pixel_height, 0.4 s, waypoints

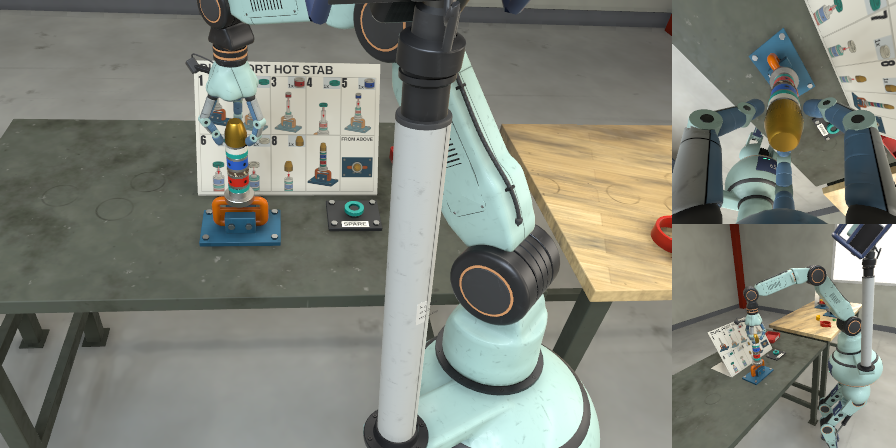R -158 605 965, 0 100 0, 86 0 51, 48, tips 0 -33 147, 28 16 146, -28 16 146. Base. Camera 849, 4 65 76, 100 -6 0

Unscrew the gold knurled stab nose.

R235132244500596500499t500500500i500500500m500500500 B499500500
